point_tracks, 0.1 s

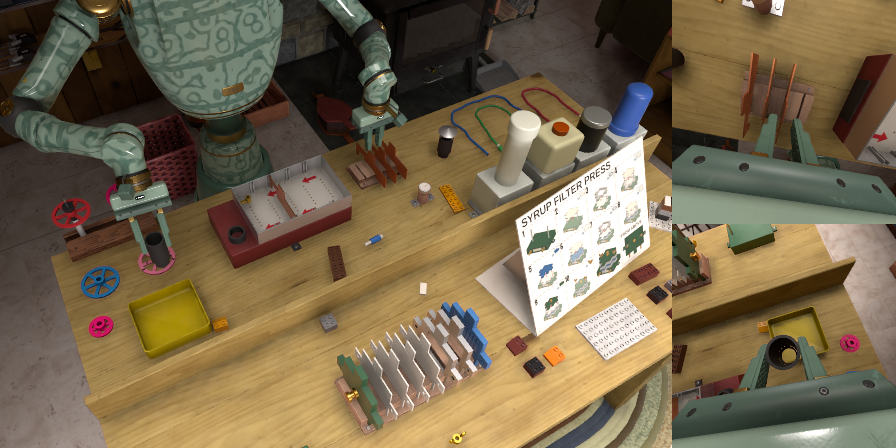R -374 42 1205, 22 93 28, -91 30 -27, 39. L 99 -215 1539, 0 63 78, -88 38 -30, 21. Base. Camera 1185, 1 -62 -78
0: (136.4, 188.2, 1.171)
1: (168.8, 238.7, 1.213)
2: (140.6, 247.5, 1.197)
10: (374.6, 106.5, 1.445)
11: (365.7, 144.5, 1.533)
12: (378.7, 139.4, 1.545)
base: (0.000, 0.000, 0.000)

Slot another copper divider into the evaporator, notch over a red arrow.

0: (136.4, 188.2, 1.171)
1: (166.5, 239.5, 1.211)
2: (143.0, 246.7, 1.198)
10: (373.1, 113.0, 1.463)
11: (364.3, 150.2, 1.551)
12: (377.3, 145.1, 1.563)
